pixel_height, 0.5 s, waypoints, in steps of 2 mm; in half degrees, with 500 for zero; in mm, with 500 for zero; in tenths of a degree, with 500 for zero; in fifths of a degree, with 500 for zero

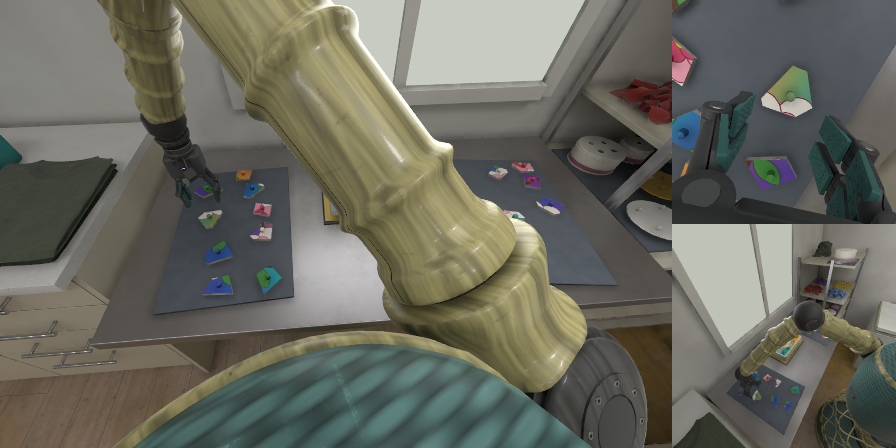R -376 560 576, 0 100 0, -97 0 -25, 67. Base. Head -32 50. Camera 1429, 0 77 64, 100 0 0

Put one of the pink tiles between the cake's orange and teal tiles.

R207209409500500500463
